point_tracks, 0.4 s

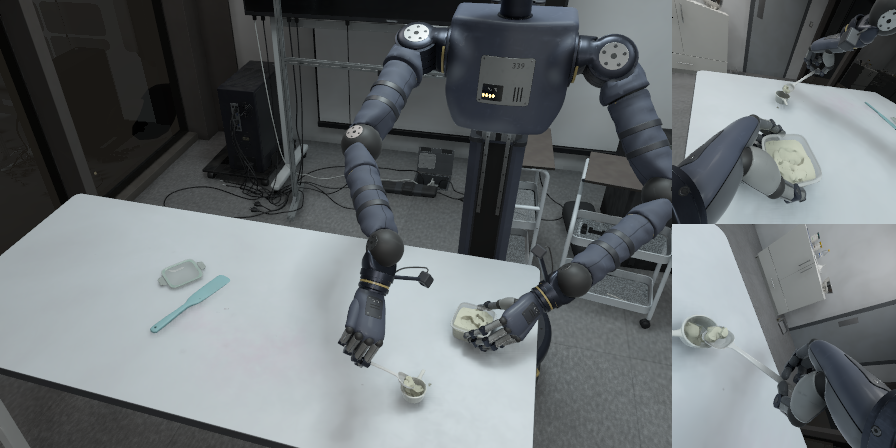R 34 259 1097, -41 79 45, 7 52 -85, 0, tips 18 36 107, 19 54 108, 6 43 69, -10 41 61, -21 40 55. L 312 216 1261, -71 27 65, 44 -54 72, 81, tips 16 2 125, 21 -96 126, 4 -92 125, -12 -90 121, -27 -89 109. Camera 964, -4 -81 -59
0: (380.9, 312.8, 1.043)
1: (352.4, 354.1, 1.106)
2: (353.4, 361.6, 1.089)
3: (0.018, 0.036, 0.107)
4: (0.019, 0.054, 0.108)
5: (0.006, 0.043, 0.069)
6: (-0.010, 0.041, 0.061)
7: (-0.021, 0.040, 0.055)
10: (526.5, 311.7, 1.184)
11: (481.9, 306.2, 1.297)
12: (469.7, 336.5, 1.225)
13: (0.016, 0.002, 0.125)
14: (0.021, -0.096, 0.126)
15: (0.004, -0.092, 0.125)
16: (-0.012, -0.090, 0.121)
17: (-0.027, -0.089, 0.109)

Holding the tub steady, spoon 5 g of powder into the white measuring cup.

0: (396.3, 311.7, 1.035)
1: (356.8, 352.7, 1.083)
2: (359.3, 360.3, 1.066)
3: (0.018, 0.040, 0.105)
4: (0.020, 0.049, 0.105)
10: (526.4, 311.7, 1.184)
11: (481.0, 308.3, 1.292)
12: (470.6, 334.2, 1.230)
13: (0.016, -0.008, 0.126)
14: (0.021, -0.091, 0.126)
15: (0.004, -0.089, 0.125)
16: (-0.012, -0.088, 0.122)
17: (-0.027, -0.091, 0.109)
